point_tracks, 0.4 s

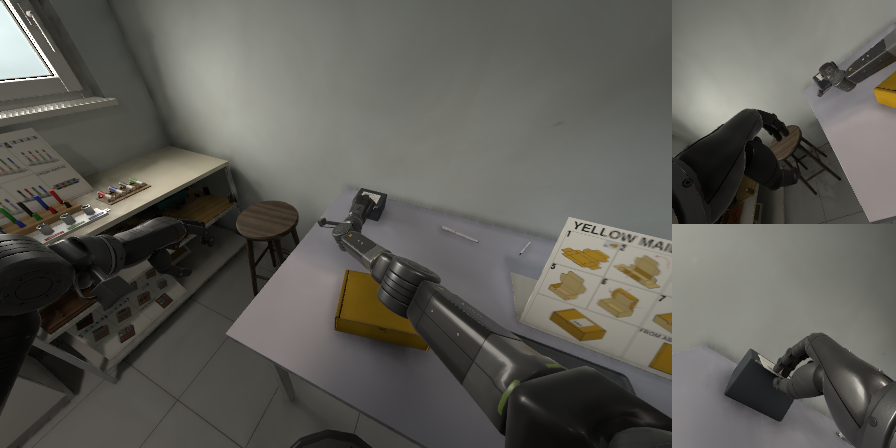R 108 -72 880, 33 -4 94, 26 -96 -13, 4, tips 15 37 125, 24 55 126, 7 56 126, -10 40 66, -22 39 60. L -286 65 458, 10 48 87, -34 84 -43, 52, tips 15 -13 124, 24 -81 125, 6 -81 125, -9 -40 66, -22 -39 60. Base. Head -15 36. Camera 592, 2 -76 -65
0: (355.0, 203.5, 0.767)
1: (361.7, 207.7, 0.882)
2: (363.4, 201.8, 0.879)
3: (0.015, 0.037, 0.125)
4: (0.024, 0.055, 0.126)
5: (0.007, 0.056, 0.126)
6: (-0.010, 0.040, 0.066)
7: (-0.022, 0.039, 0.060)
10: (146.3, 227.4, 0.354)
11: (184.1, 271.2, 0.443)
12: (205.6, 239.6, 0.474)
13: (0.015, -0.013, 0.124)
14: (0.024, -0.081, 0.125)
15: (0.006, -0.081, 0.125)
16: (-0.009, -0.040, 0.066)
17: (-0.022, -0.039, 0.060)
base: (0.000, 0.000, 0.000)
head: (-0.254, 0.621)

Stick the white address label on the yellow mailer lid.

0: (355.1, 203.6, 0.768)
1: (362.0, 207.4, 0.882)
2: (363.4, 202.5, 0.880)
3: (0.017, 0.054, 0.119)
4: (0.022, 0.045, 0.122)
5: (0.006, 0.046, 0.121)
6: (-0.010, 0.040, 0.063)
7: (-0.021, 0.039, 0.058)
10: (146.8, 227.3, 0.355)
11: (184.4, 271.1, 0.444)
12: (205.9, 239.4, 0.474)
15: (0.006, -0.080, 0.125)
17: (-0.021, -0.039, 0.060)
